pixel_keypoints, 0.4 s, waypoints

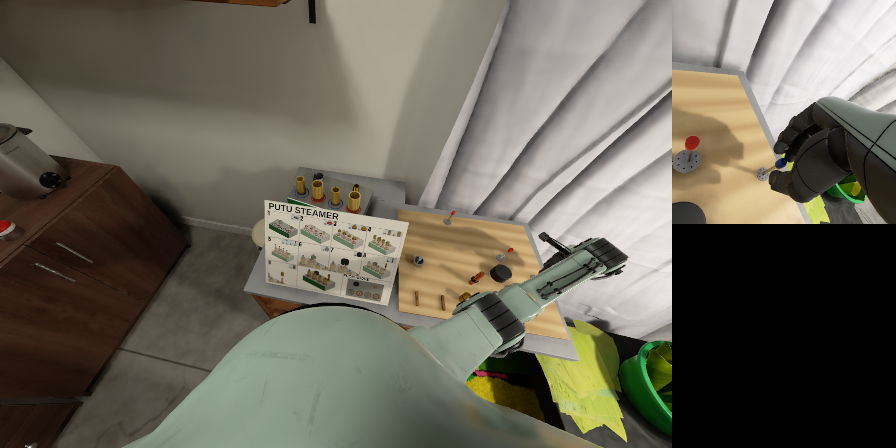R 708 152 766, -2 60 80, 88 -37 29, 23, tips 19 35 148, 31 77 149, 8 77 149, -13 48 78. Base. Camera 1548, 2 -60 -80

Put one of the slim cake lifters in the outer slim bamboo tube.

R740539500706569502712563498t500505500i500493501m500494500r500500502
